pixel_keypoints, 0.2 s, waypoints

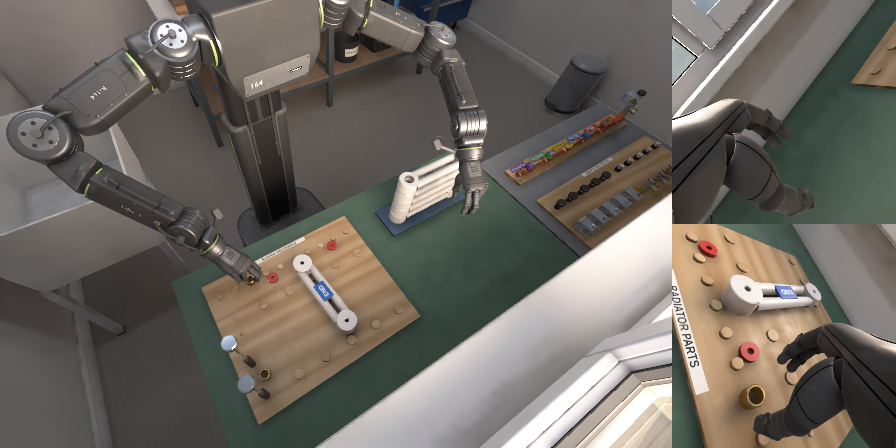R -238 125 850, -3 54 84, 92 34 -19, 54, tips 12 6 104, 20 73 106, 5 72 105, -9 34 56, -18 33 50. L 334 -58 867, 0 68 73, -18 -72 67, 55, tips 13 -6 105, 20 -73 106, 5 -73 105, -8 -34 56, -18 -33 50. Base. Camera 1642, 2 -54 -84

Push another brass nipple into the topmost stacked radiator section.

R402547533401571528422583531t500505500i500496500m500495500r500500500l500500500 Lt500500500i500500500l500500500 B500500500
